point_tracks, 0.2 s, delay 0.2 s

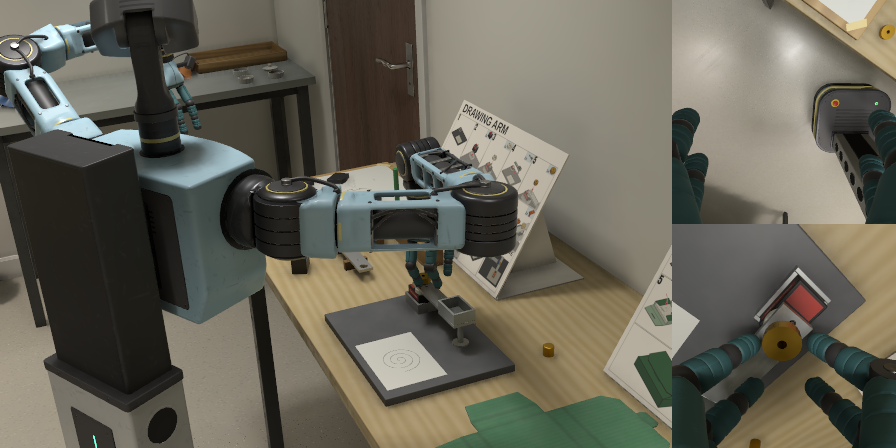R 175 91 1602, 15 92 37, 46 -39 80, 31, tips 18 -24 131, 19 23 131, -19 24 131, -19 -23 131. L -357 -219 1906, 8 91 40, 77 20 -61, 112, tips 19 66 131, 19 -66 131, -19 -66 131, -19 66 131. Base. Camera 830, -8 -91 -40
0: (424.6, 212.0, 1.558)
1: (426.5, 279.5, 1.582)
2: (437.2, 267.2, 1.622)
3: (0.018, -0.024, 0.131)
4: (0.019, 0.023, 0.131)
5: (-0.019, 0.024, 0.131)
6: (-0.019, -0.023, 0.131)
10: (160.0, 66.1, 1.858)
11: (189.1, 125.2, 1.865)
12: (149.2, 117.1, 1.946)
13: (0.019, 0.066, 0.131)
14: (0.019, -0.066, 0.131)
15: (-0.019, -0.066, 0.131)
16: (-0.019, 0.066, 0.131)
base: (0.000, 0.000, 0.000)

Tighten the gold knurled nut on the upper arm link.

0: (424.1, 210.3, 1.565)
1: (439.1, 274.1, 1.597)
2: (422.6, 264.1, 1.638)
4: (0.019, 0.024, 0.131)
5: (-0.019, 0.023, 0.131)
10: (159.9, 66.2, 1.858)
11: (189.1, 125.2, 1.866)
12: (149.2, 117.1, 1.946)
